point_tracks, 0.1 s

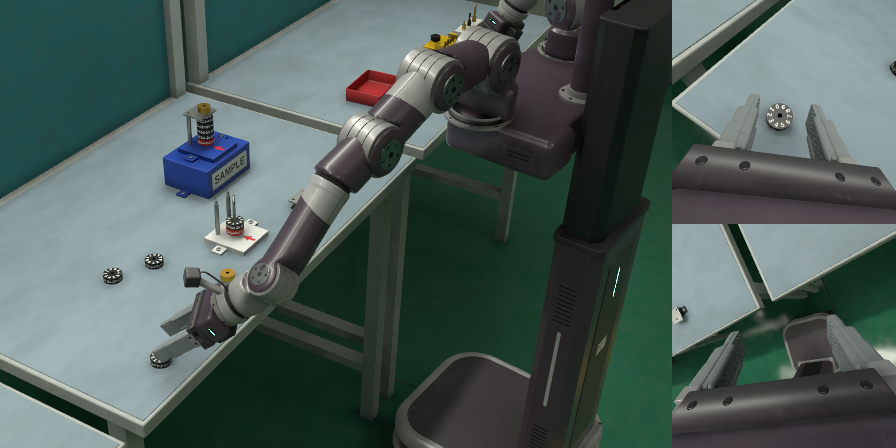R 327 -370 2142, -46 73 51, 66 -11 74, 94. L -281 193 1558, -81 46 36, 5 -56 83, 55. Base. Camera 1925, 2 -83 -55
0: (506.8, 16.9, 2.081)
1: (464.1, 60.6, 2.100)
2: (491.3, 61.5, 2.184)
10: (221.6, 308.3, 1.514)
11: (170.5, 324.2, 1.589)
12: (161.4, 354.0, 1.527)
base: (0.000, 0.000, 0.000)

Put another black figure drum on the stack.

0: (506.7, 16.8, 2.081)
1: (464.1, 60.5, 2.100)
2: (491.3, 61.5, 2.185)
10: (220.5, 309.2, 1.513)
11: (169.1, 325.2, 1.587)
12: (160.1, 355.0, 1.525)
